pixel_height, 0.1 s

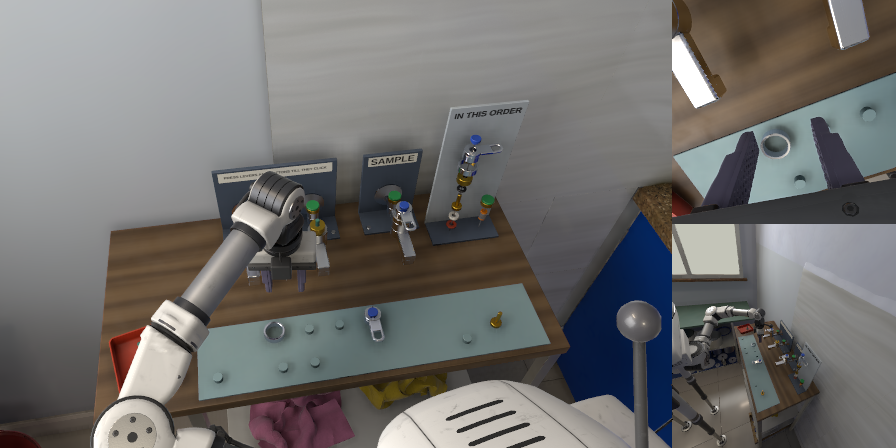R -66 829 559, 1 100 0, 100 -1 3, 46. Base. Camera 924, 2 76 64, 100 -3 0

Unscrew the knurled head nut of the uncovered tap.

R295256118500510500491 B500500500
